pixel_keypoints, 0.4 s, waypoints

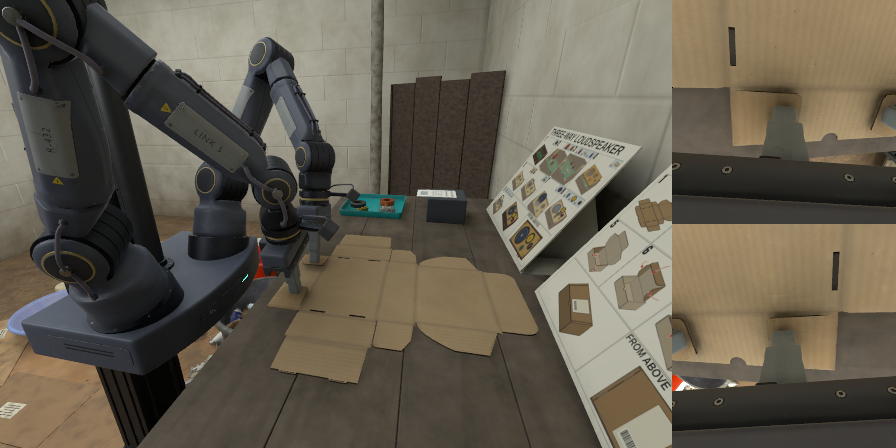R -80 121 636, 9 84 54, -23 54 -81, 0. L -49 76 751, -2 99 16, -24 15 -96, 0. Base. Camera 1219, -3 -93 -36

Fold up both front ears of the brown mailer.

R446485463456566456452577444 L479442486478521503481518503 B500500500
